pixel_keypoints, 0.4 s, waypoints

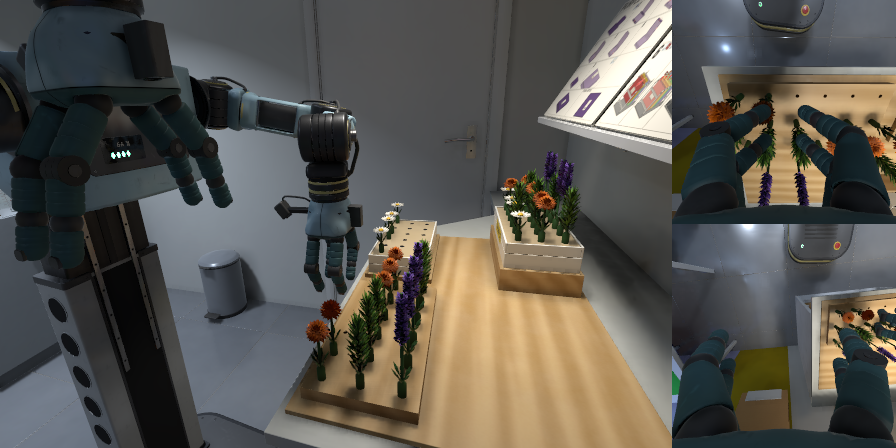R -148 -9 268, 6 95 31, 42 -31 85, 112, tips 19 -66 131, 19 66 131, -19 66 131, -19 -66 131. L -1 87 562, 6 94 33, 33 -33 88, 27, tips 19 22 131, 19 -21 131, -19 -21 131, -19 22 131. Base. Camera 413, -6 -95 -32

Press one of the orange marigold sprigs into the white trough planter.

R264223499t500500500i500500500r500500500 L485485453497584459485609448t500500500i500500500m500500500r500500500 B500500500
